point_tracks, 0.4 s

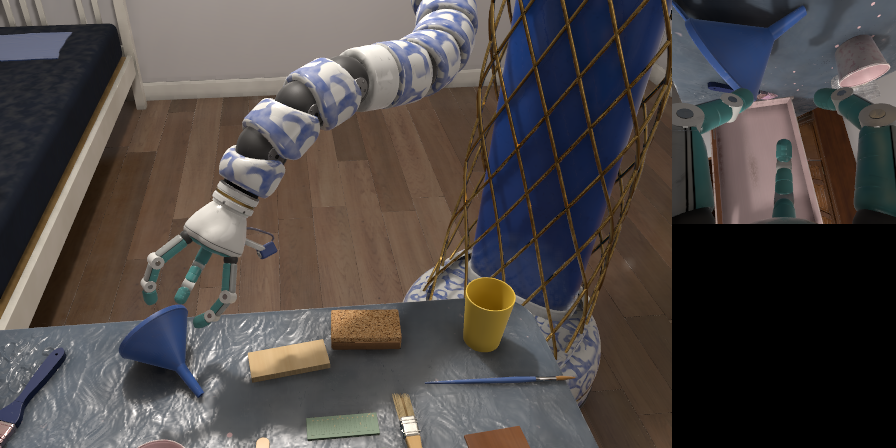R -217 109 829, -48 87 4, 14 12 -98, 65, tips 0 -41 146, 35 20 147, -35 20 147. Camera 732, 0 -80 -60
0: (219.4, 225.6, 0.824)
1: (181.5, 294.3, 0.871)
2: (174.4, 309.7, 0.787)
3: (0.000, -0.041, 0.146)
4: (0.035, 0.020, 0.147)
5: (-0.035, 0.020, 0.147)

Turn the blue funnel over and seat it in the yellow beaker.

0: (196.5, 202.4, 0.848)
1: (164.8, 278.6, 0.881)
2: (173.5, 288.9, 0.803)
